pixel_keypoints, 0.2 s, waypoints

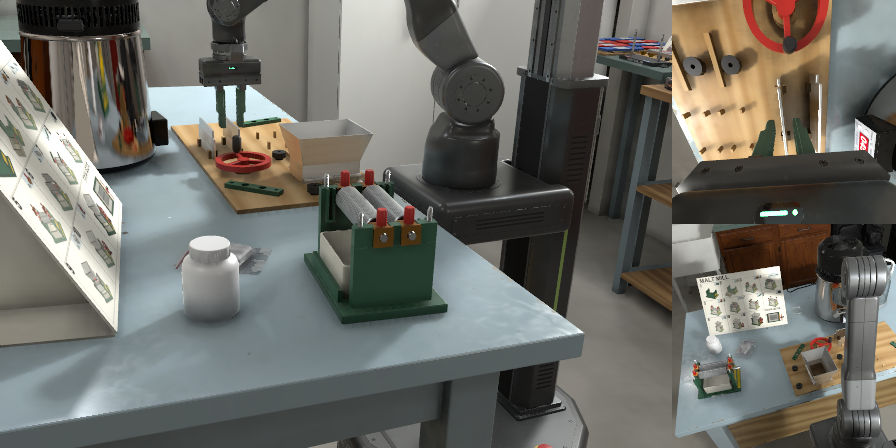R -204 -201 1488, -3 93 37, -93 11 -35, 24. Base. Camera 1256, 3 -93 -36

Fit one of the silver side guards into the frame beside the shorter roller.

R394253501400344498390345503 B500500500
